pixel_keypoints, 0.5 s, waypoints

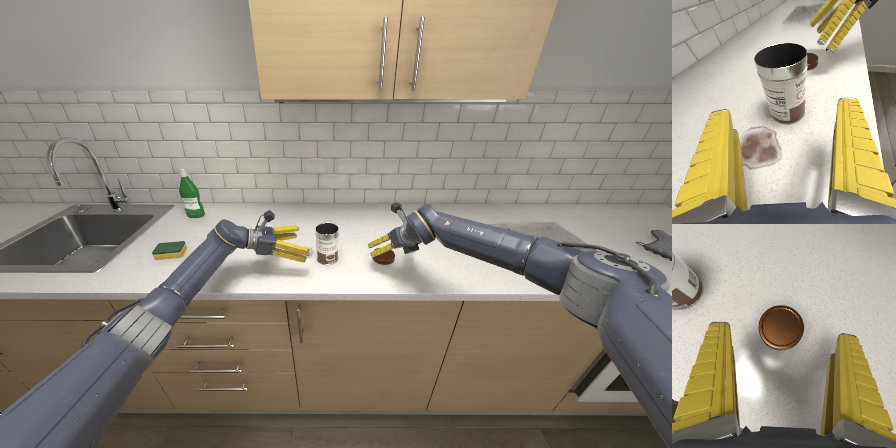R 185 77 902, -20 32 93, 96 -15 25, 110. L -114 64 896, 88 11 45, 35 49 -80, 110. Camera 599, 0 -86 -51

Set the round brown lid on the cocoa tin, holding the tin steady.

R568519507534538505571527507 L432524501473545496462511505
